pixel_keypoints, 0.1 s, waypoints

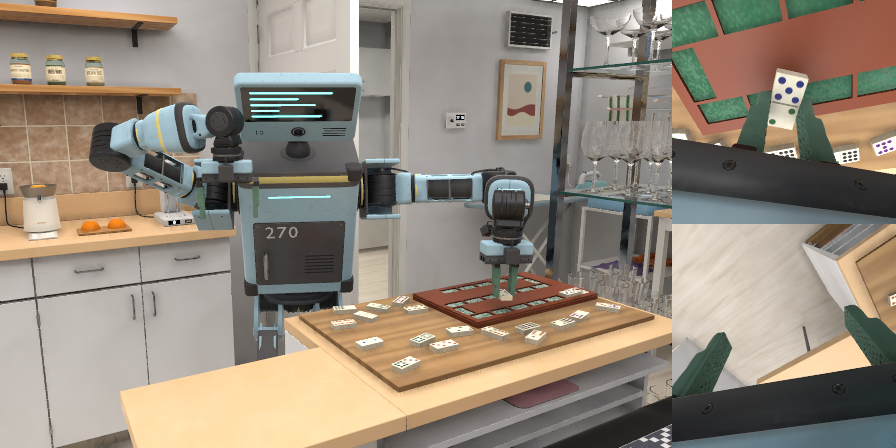R -248 -26 1270, 1 98 18, 99 -3 10, 110. L 399 160 1302, 0 98 18, 100 -1 7, 26. Base. Camera 470, -1 -98 -18

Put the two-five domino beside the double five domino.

R391405500 L692521522697594515682592529 B500500500
